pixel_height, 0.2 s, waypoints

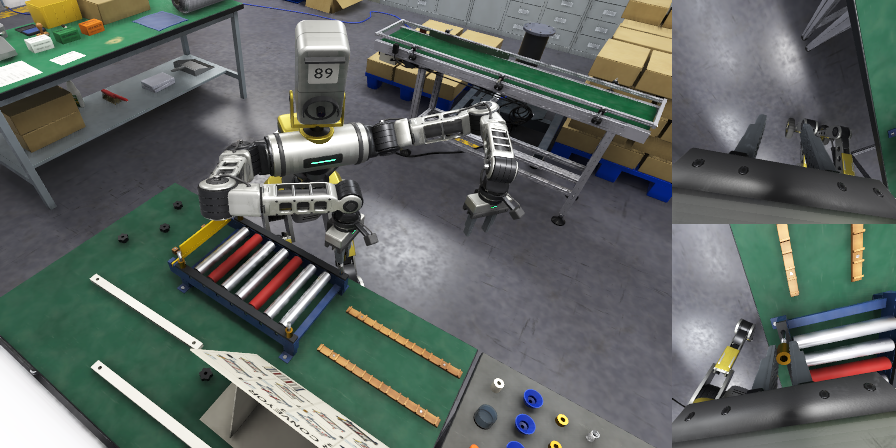R 58 836 710, 0 100 0, -55 0 -84, 17. L 431 811 801, 0 100 0, -95 0 -31, 48. Base. Camera 997, 3 71 70, 100 -5 0

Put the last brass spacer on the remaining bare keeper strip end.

R341258150500500500483 L476228187500501500500 B499500500
